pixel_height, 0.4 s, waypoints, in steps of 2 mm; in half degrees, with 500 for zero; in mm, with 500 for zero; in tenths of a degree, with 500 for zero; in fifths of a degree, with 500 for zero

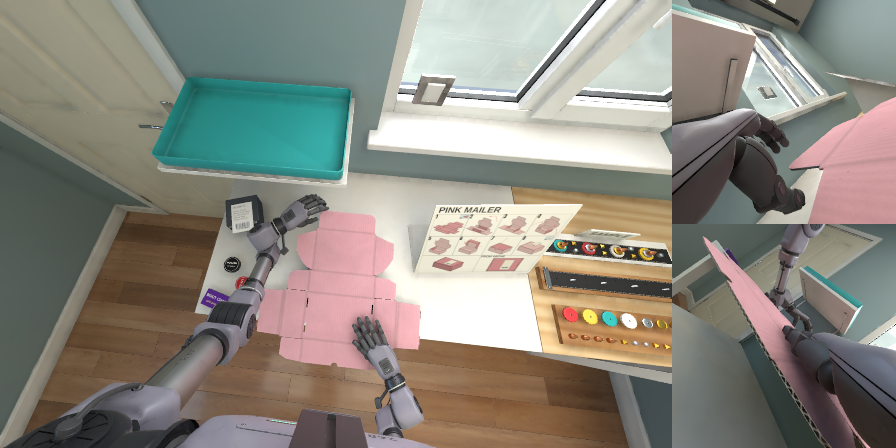R 125 915 -78, -7 78 62, -54 -55 63, 30, tips 56 104 75, 30 145 95, 5 153 102, -20 144 97, -44 120 89. L -60 778 344, 69 59 42, -50 81 -30, 61, tips 15 -9 124, 24 -84 125, 5 -85 126, -14 -85 122, -36 -85 109. Base. Head 7 69. Camera 1644, 0 93 36, 100 0 0

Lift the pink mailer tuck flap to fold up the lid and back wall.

R370336364500500499499t501500500i500500500m500500500r500500500l500502497 L329213435500512501501t501501500i500498500m500500500r500500500l500499500 B500500500
